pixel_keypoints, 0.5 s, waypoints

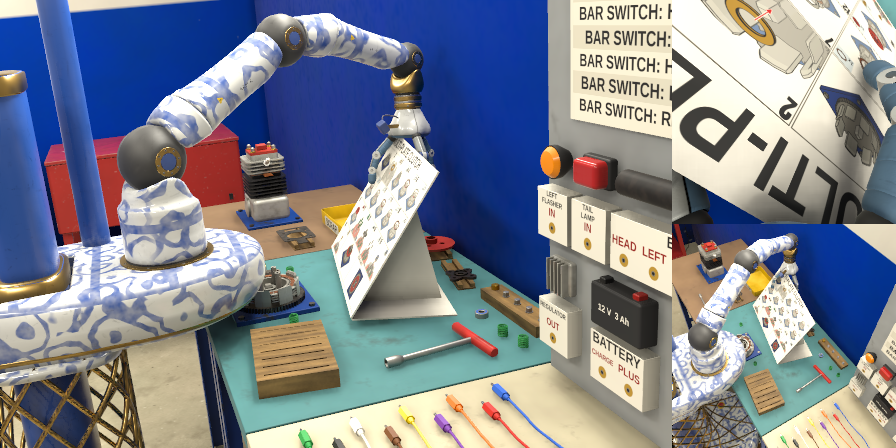R 164 -100 1639, 6 99 14, -30 -12 95, 130, tips 0 -68 147, 75 36 142, -58 34 147. Base. Camera 1355, -9 -96 -28

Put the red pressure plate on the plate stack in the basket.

R570349501586435505563430496t500500500i455492505m500500500
